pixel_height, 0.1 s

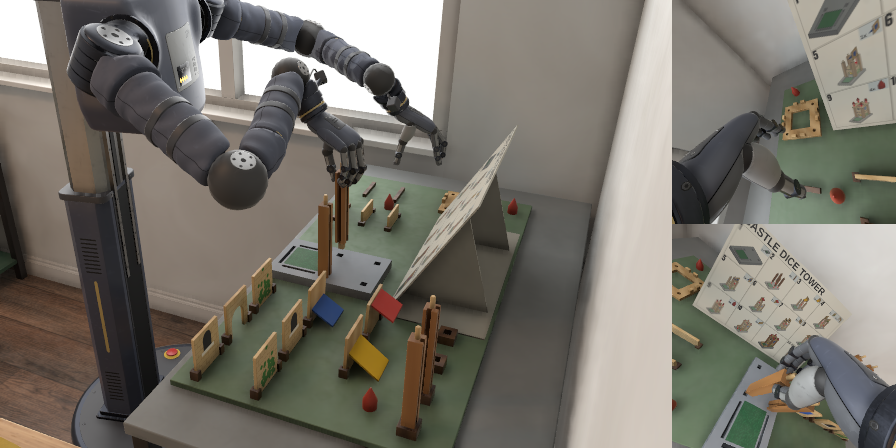R 24 569 1236, 1 100 0, 93 -1 -38, 17, tips 15 30 124, 21 62 125, 5 62 125, -12 57 122, -28 58 109. L 211 650 1517, 0 100 -1, -100 0 -9, 88, tips 15 5 125, 21 -97 127, 4 -99 125, -12 -100 122, -28 -100 105. Base. Camera 784, 1 48 88, 100 -2 0

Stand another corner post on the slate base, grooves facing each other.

R342176213500500500485t501516496i499491497m500493497r500500500l500500500 L417158134500500500501t500500500i500496498m500499500r500499500l500499500 B500500500
